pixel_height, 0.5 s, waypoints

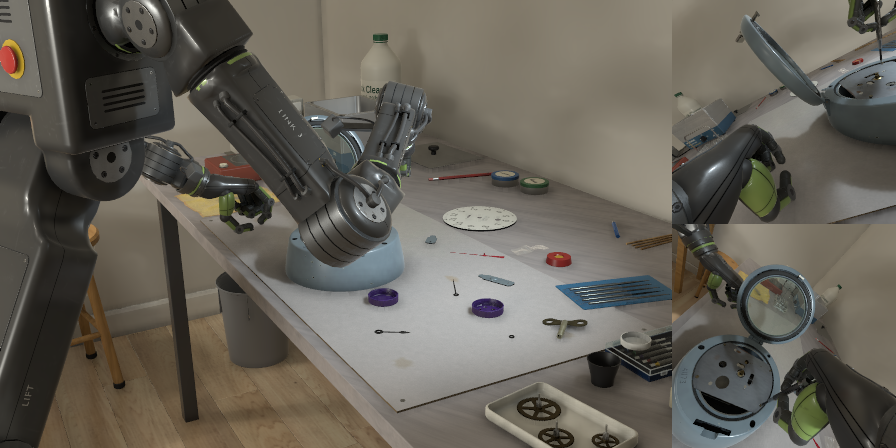R 59 429 1337, 1 99 11, -12 -10 99, 0, tips 17 36 106, 19 53 108, 6 45 62, -10 43 56, -22 42 51. L -171 529 1507, 37 93 -1, -79 31 -53, 3, tips 17 -34 107, 18 -60 107, 6 -43 74, -10 -40 66, -21 -39 59. Base. Camera 554, -1 33 94, 100 4 0

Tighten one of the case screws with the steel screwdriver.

R381201124500508500500t500505498i501494496m500500500r500500500l500500500 L257228026500500500501t500500500i500500500m500500499r500500500l500500500 B500500500
